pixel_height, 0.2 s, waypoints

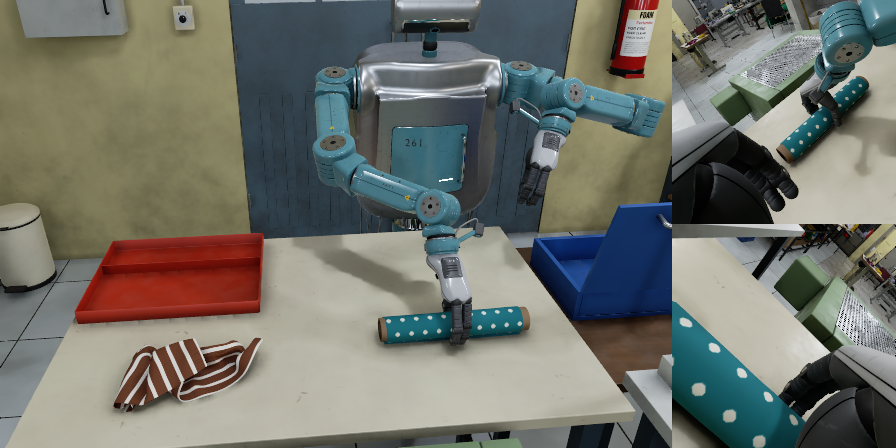R 210 663 861, 0 100 0, 10 0 -100, 60, tips 15 9 124, 21 84 125, 4 84 125. L 391 503 1099, -25 97 5, 18 0 98, 27, tips 15 -26 124, 21 -68 125, 4 -68 125. Base. Camera 685, -1 46 89, 100 2 0

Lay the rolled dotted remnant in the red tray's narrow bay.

R452324022498500500480t500511500i500488500m500488500 L523194182500501499501t500500500i501499500m500499501 B501501500
